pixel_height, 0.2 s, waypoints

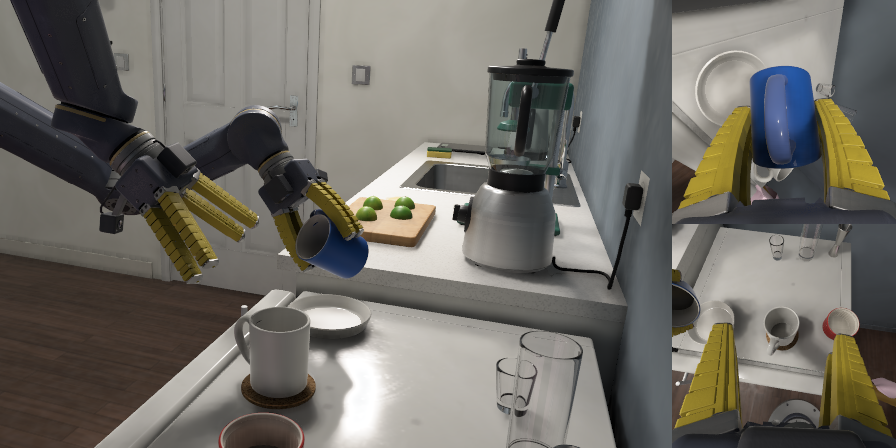R -124 248 712, 71 69 -11, -22 7 -97, 110. L 8 308 910, 58 71 -39, 68 -69 -26, 74. Camera 438, 1 28 96, 100 -4 0

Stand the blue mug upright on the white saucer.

R229251189500500500500 L333252126466469517485
